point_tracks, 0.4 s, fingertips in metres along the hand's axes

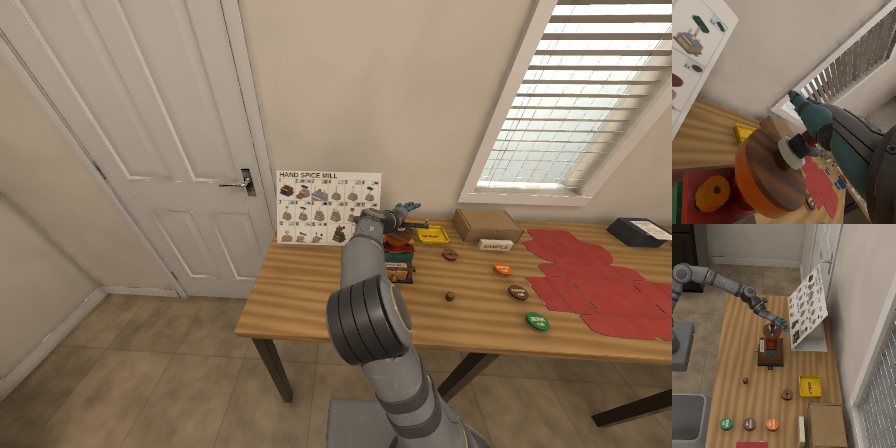R 214 6 738, 35 49 80, 65 -74 17, 25, tips 47 87 62, 22 121 81, 3 129 86. Base. Camera 662, 0 -78 -63
0: (394.9, 204.7, 0.642)
1: (395.7, 230.0, 0.734)
2: (403.9, 220.0, 0.741)
3 thumb: (0.047, 0.087, 0.062)
4 index: (0.022, 0.121, 0.081)
5 middle: (0.003, 0.129, 0.086)
base: (0.000, 0.000, 0.000)

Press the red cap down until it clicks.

0: (394.2, 206.1, 0.646)
1: (395.1, 231.2, 0.738)
2: (403.3, 221.1, 0.746)
3 thumb: (0.048, 0.087, 0.063)
4 index: (0.022, 0.120, 0.082)
5 middle: (0.004, 0.128, 0.086)
